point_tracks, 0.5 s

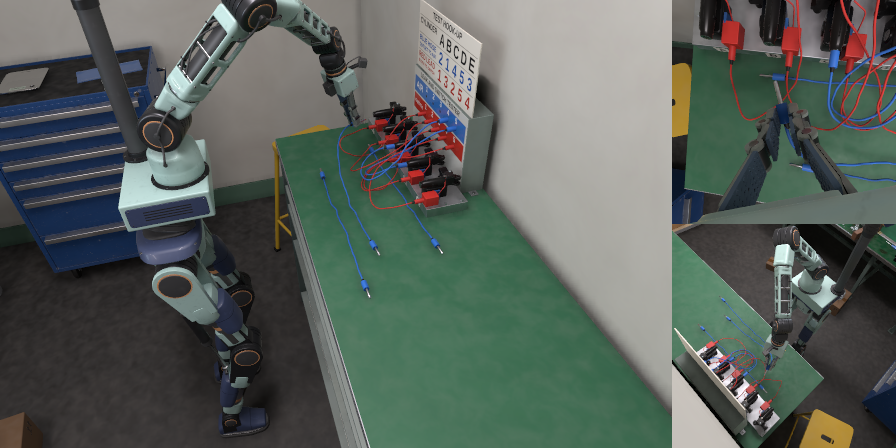R 55 -329 1573, 30 61 74, 58 49 -64, 13. Base. Camera 1772, -6 -77 -64
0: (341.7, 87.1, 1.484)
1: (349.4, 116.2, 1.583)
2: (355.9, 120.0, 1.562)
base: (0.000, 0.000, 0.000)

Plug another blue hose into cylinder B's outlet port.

0: (350.7, 92.8, 1.569)
1: (361.7, 122.1, 1.656)
2: (363.5, 124.9, 1.640)
